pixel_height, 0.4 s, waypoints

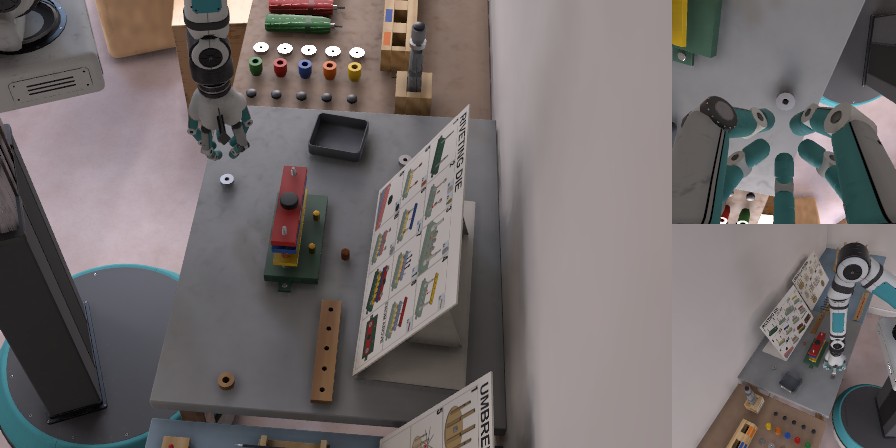R -221 1230 1162, 0 100 0, -75 0 67, 30, tips 0 -27 145, 21 -7 145, 12 17 144, -12 17 144, -20 -7 145. Base. Camera 1346, 0 79 62, 100 0 0

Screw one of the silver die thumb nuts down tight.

R225169044500492500508t500500501i505498502m503505502r496505502l494498502 B500500500
